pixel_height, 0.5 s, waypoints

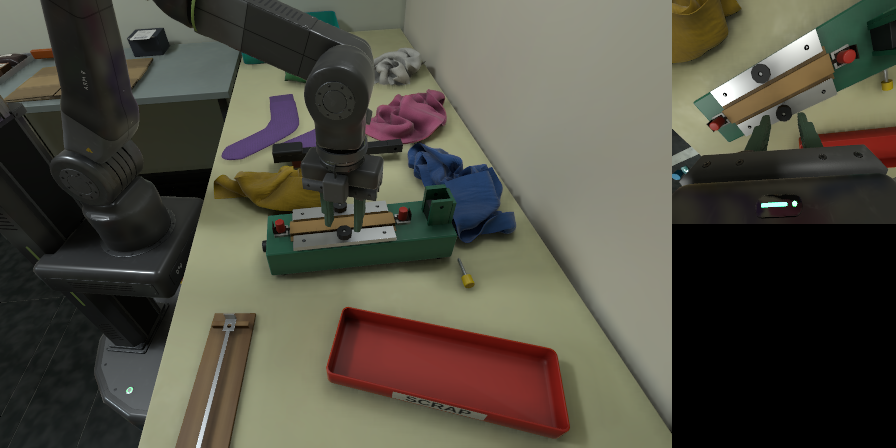R -4 413 420, -1 100 0, 96 1 -29, 38. Base. Camera 529, -3 71 71, 100 4 0

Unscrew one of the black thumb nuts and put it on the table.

R343229091500500500500 B500500500
